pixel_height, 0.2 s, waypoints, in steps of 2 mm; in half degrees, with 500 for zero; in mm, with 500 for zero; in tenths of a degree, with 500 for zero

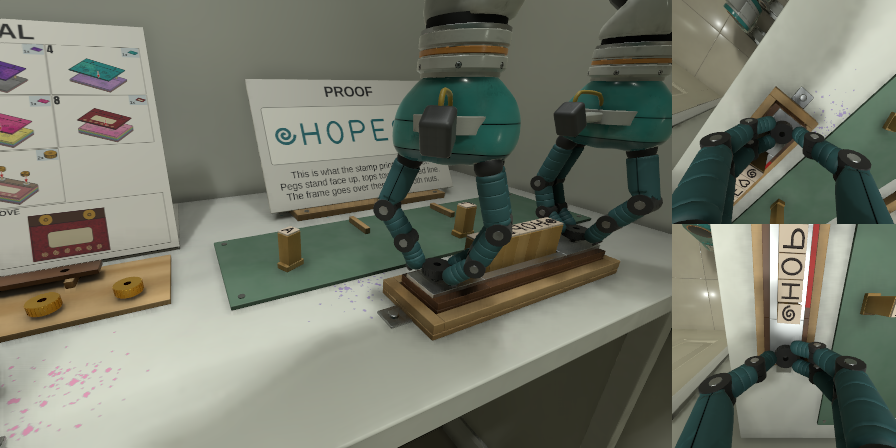R 269 140 338, 1 100 3, -50 -2 87, 15, tips 0 -17 145, 12 15 146, -12 16 146. L 88 139 259, 0 100 0, -88 0 47, 17, tips 0 18 145, 12 -17 146, -12 -17 146. Base. Camera 990, 0 38 93, 100 0 0

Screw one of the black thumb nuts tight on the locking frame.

R577225425500534500485t500508497i500495499m500493498 L436257425500535500484t500494498i500504498m500504498
